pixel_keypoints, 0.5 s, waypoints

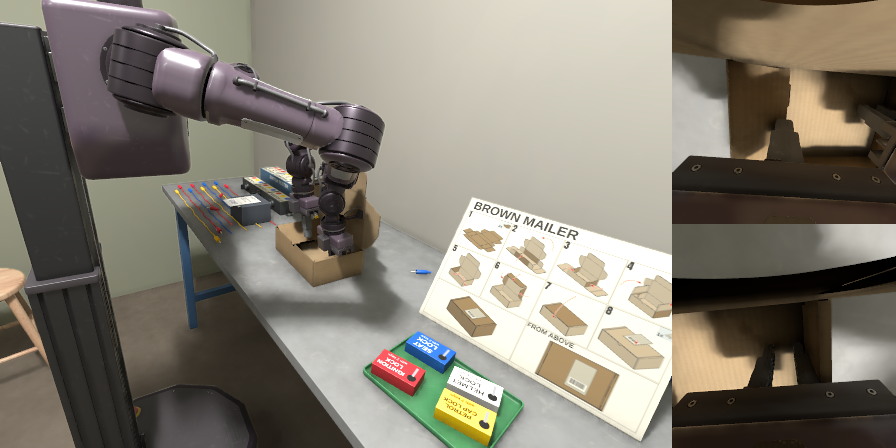R 3 124 975, 6 89 45, 52 35 -77, 23. L -86 28 1066, 7 93 35, 52 27 -81, 0. Base. Camera 1303, 7 -92 -38

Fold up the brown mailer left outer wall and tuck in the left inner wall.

R497514501495564504504577497 L465480502474531526470524530 B500500501
